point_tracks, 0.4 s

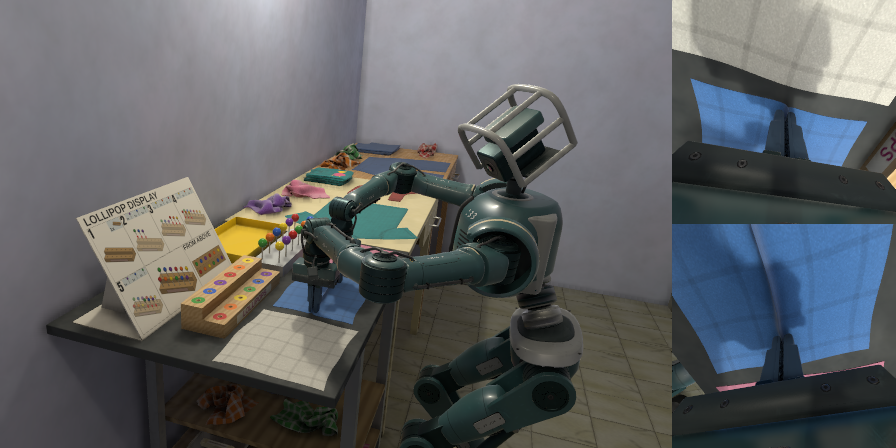R 5 155 1529, -6 94 33, -95 -16 27, 2. L -56 212 1354, -6 94 34, -95 -16 27, 2. Base. Camera 659, 7 -94 -33
0: (339.5, 238.0, 1.490)
1: (340.5, 277.5, 1.526)
2: (333.2, 276.1, 1.532)
10: (315.6, 262.9, 1.313)
11: (309.0, 305.0, 1.356)
12: (317.2, 306.8, 1.351)
base: (0.000, 0.000, 0.000)

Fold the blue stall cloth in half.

0: (340.0, 229.5, 1.482)
1: (339.9, 269.2, 1.519)
2: (333.2, 267.9, 1.524)
10: (316.2, 253.7, 1.305)
11: (309.3, 296.3, 1.348)
12: (316.7, 297.9, 1.343)
